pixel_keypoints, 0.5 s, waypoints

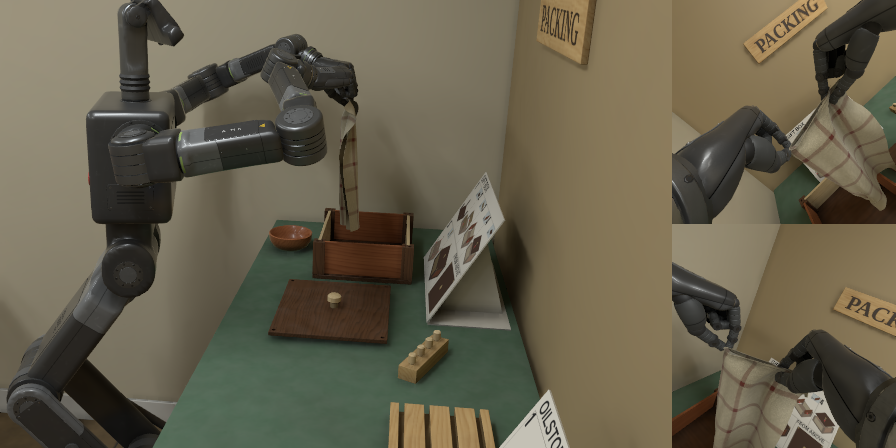R 33 -302 1855, 43 63 65, 83 -57 1, 0, tips 14 40 125, 18 52 126, 6 46 63, -10 43 56, -22 42 51. L 35 -328 1970, 40 91 6, -81 32 50, 0, tips 12 -41 123, 17 -51 124, 6 -45 63, -10 -43 56, -22 -42 51. Base. Camera 766, 3 -95 -32

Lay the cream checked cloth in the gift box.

R491260520509319517515313517t503518493i502483493m500500500r500500500l501499501 L500250517513315516519310516t505488495i502511495m500500500r500500500l501501500 B500500500
